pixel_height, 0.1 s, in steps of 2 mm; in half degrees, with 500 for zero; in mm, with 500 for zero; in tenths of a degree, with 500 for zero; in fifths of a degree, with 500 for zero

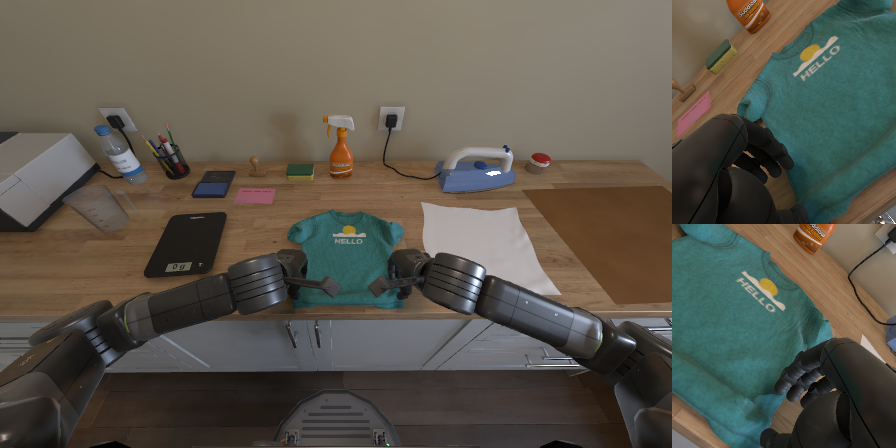R 140 515 280, -1 100 0, -11 0 99, 34, tips 15 22 124, 21 71 125, 4 72 125, -13 72 122, -28 74 109. L -85 515 279, 0 100 0, -10 0 -99, 34, tips 15 -22 124, 21 -71 126, 4 -72 125, -13 -72 122, -27 -74 110. Base. Head 0 48. Camera 1480, 0 74 67, 100 0 0

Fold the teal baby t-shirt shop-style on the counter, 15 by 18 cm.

R396283483500498499499t500501500i500499500m500499500r500500500l500499500 L298282483500502500499t500500500i500500500m500500500r500501500l500501500 B500500500 E499499
